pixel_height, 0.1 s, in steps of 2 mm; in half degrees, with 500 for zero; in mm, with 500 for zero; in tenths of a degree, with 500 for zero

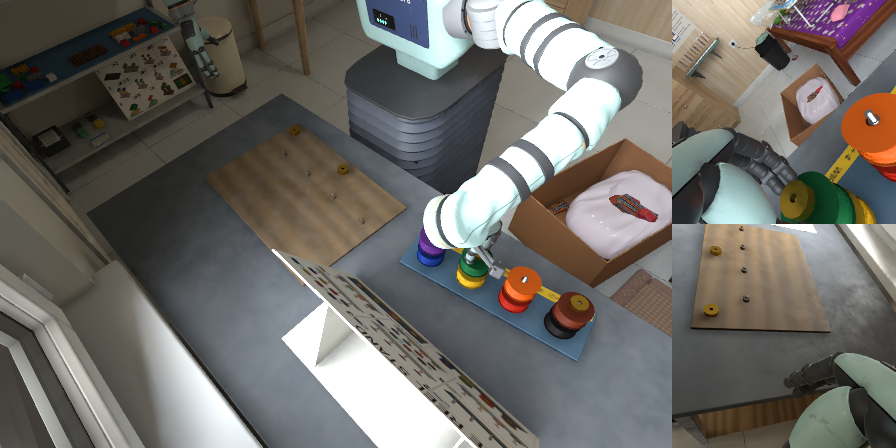R -363 599 1019, 30 89 33, 2 34 -94, 81, tips 13 -10 103, 18 89 104, 3 90 105. L 211 651 417, 0 100 0, -69 0 -73, 34, tips 12 -16 104, 20 -63 105, 5 -62 105. Base. Camera 1500, -6 80 60, 100 7 0

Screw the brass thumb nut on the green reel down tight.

R214057451t500500500i500500500m500500500 L478250424500452500499t500499500i500500500m500499500 B500500500
